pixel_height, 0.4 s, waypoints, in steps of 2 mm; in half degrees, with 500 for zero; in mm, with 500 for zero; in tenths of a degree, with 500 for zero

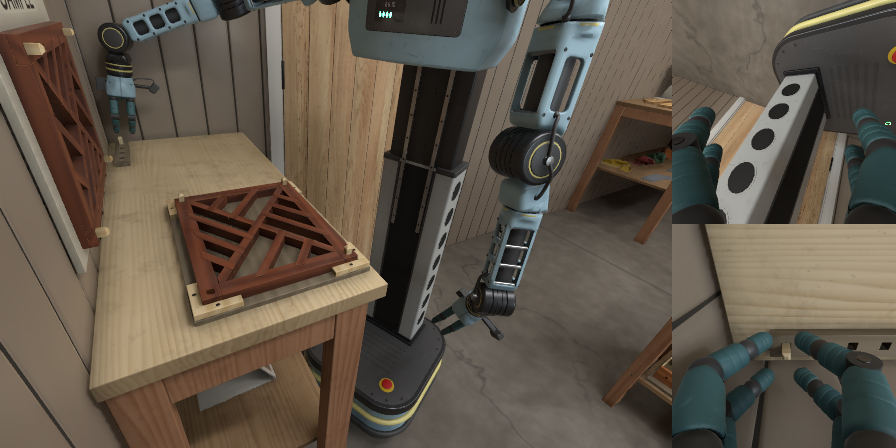R -576 287 927, -13 99 -8, 49 0 -87, 17, tips 19 -17 131, 19 17 131, -19 17 131, -19 -17 131. L 377 657 643, 6 80 60, -81 39 -45, 112, tips 19 66 131, 19 -66 131, -19 -66 131, -19 66 131. Base. Camera 1220, 3 52 85, 100 -6 0

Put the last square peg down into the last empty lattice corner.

R127135453500500500500t500500500i500501500m500500500r500499500 L457311281t500500500r500500500 B500500500
